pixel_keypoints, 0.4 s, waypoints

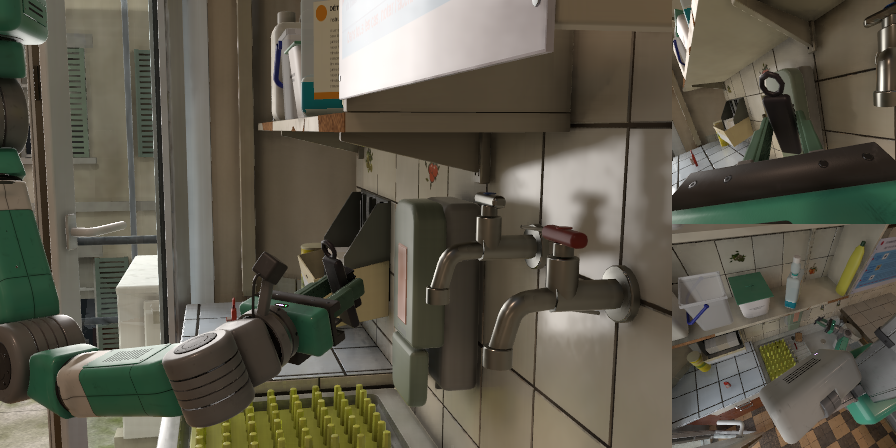R 6 77 837, 58 -33 74, 80 7 -60, 33. Base. Camera 493, 0 -99 -14

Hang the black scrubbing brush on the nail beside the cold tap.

R446583397530553379542557396 B500500500
